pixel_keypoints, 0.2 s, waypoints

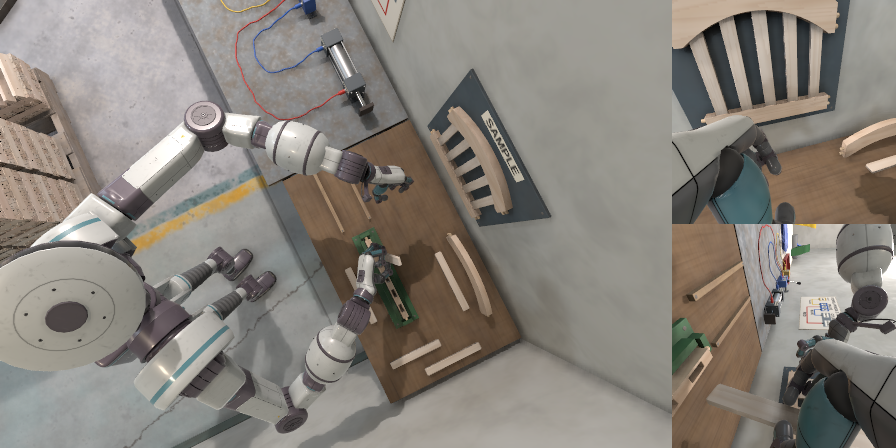R 182 114 1206, 78 -29 56, -29 -95 -8, 11, tips 25 35 134, 27 77 136, 8 56 78. L 198 -100 1216, 19 46 87, -90 44 -3, 24, tips 24 -28 133, 25 -89 135, 9 -55 93. Base. Camera 1407, 0 -6 -100

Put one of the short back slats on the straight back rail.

R518563505545547497544539499t501511495i502489495m500499501 L554426500549461500562451500t500500500i500500500m500500500 B500500500
